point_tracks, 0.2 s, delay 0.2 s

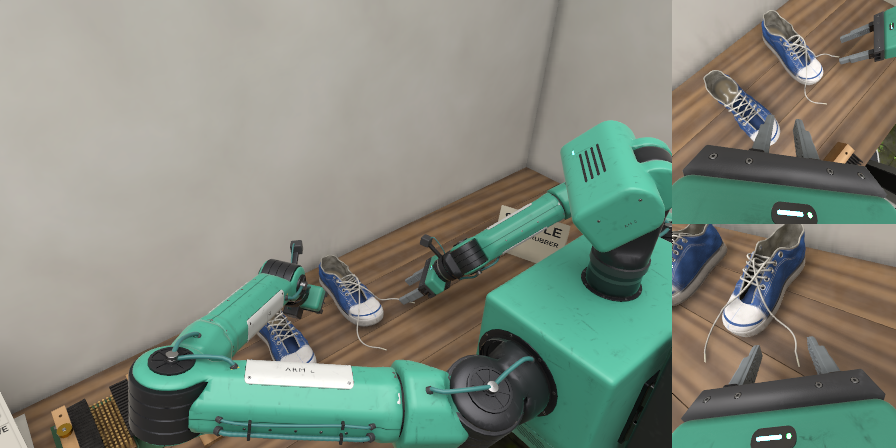R 193 178 1463, -64 47 60, 31 -57 77, 67. L -59 185 1218, 21 38 90, 94 17 -29, 29. Base. Camera 1073, -3 -81 -59
0: (440.6, 270.5, 1.391)
1: (403.4, 300.1, 1.430)
2: (410.0, 278.7, 1.497)
10: (293.6, 291.4, 1.109)
11: (318.7, 307.9, 1.210)
12: (298.3, 303.2, 1.225)
base: (0.000, 0.000, 0.000)

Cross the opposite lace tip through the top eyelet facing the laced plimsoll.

0: (442.2, 273.5, 1.420)
1: (405.1, 302.2, 1.457)
2: (410.4, 280.6, 1.523)
10: (293.4, 291.4, 1.110)
11: (318.5, 307.8, 1.211)
12: (298.1, 303.2, 1.225)
